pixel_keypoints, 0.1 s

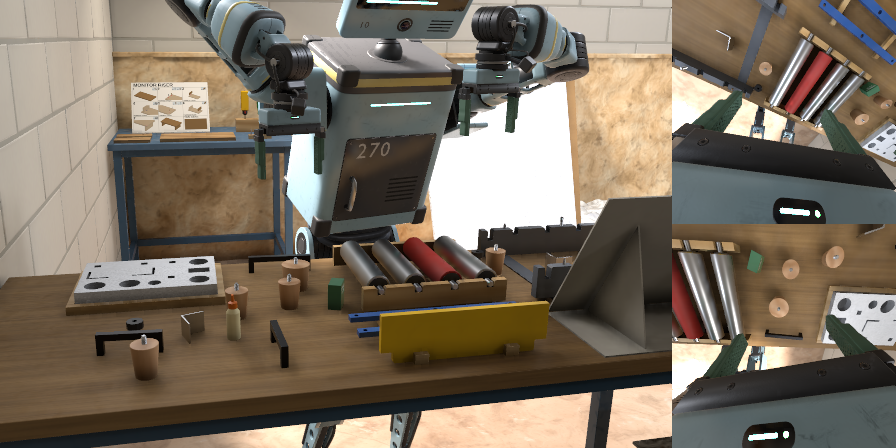R -90 -106 1321, -1 96 27, -89 12 -45, 110. L 316 -199 1395, -1 96 27, -89 12 -45, 110. Base. Camera 1363, 1 -96 -27

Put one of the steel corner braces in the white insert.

R452327500482415500422423500 L654268500625359500673354500 B516529500
